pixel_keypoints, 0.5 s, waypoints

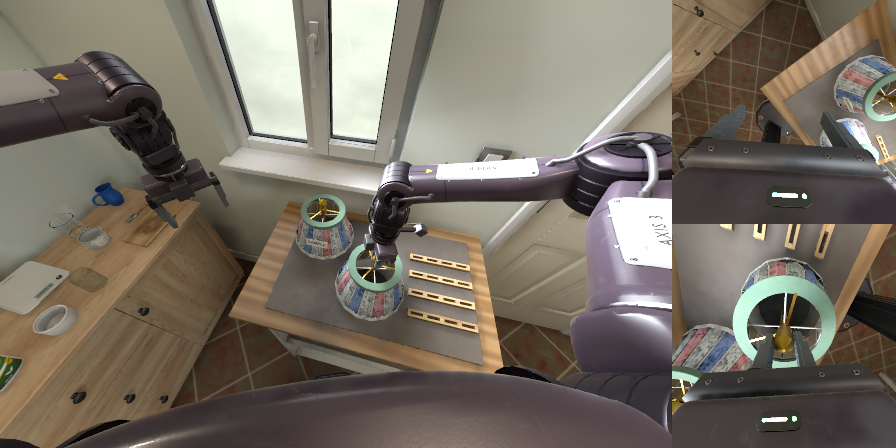R 119 104 654, 0 62 78, 9 78 -62, 27. L -332 -31 547, 0 63 78, 81 -45 36, 110. Base. Camera 808, 0 -62 -78

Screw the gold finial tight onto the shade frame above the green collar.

R547516500543549482537554517 L336421499 B500500500
